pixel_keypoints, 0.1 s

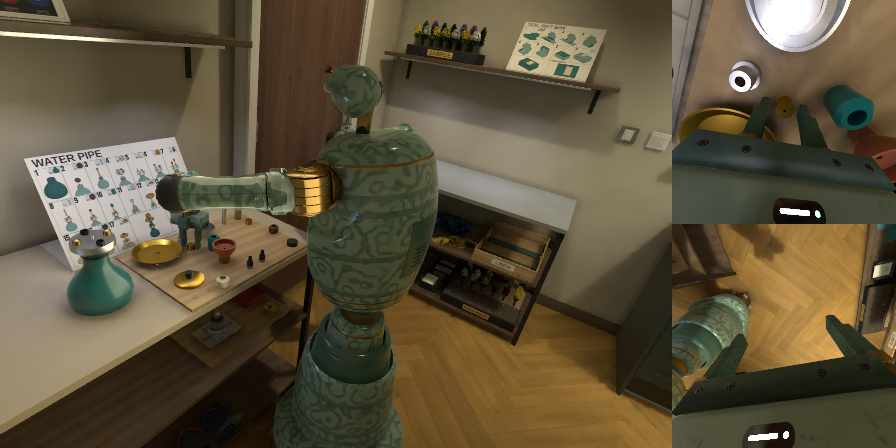R 254 -178 1655, -13 89 44, 54 -31 78, 110. L -482 65 1279, -13 88 45, 97 22 -14, 39. Base. Camera 716, 13 -89 -44

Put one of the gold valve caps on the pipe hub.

R563397500 L354479500358529502352527498 B500500500
